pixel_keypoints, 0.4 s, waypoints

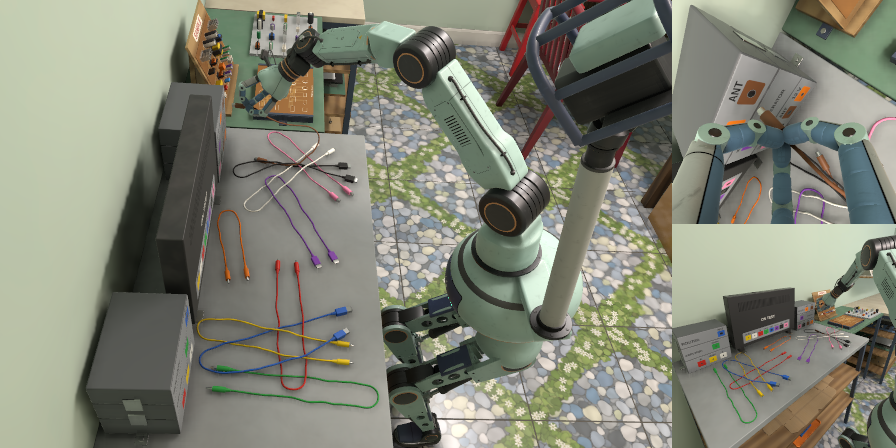R -239 -313 1613, -74 49 46, 67 47 57, 1, tips 0 -8 131, 8 2 134, -8 2 134. Base. Camera 1123, 9 -68 -73

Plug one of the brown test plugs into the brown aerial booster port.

R440284500408322501411326499t500505497i486494490m514495490 B500500500
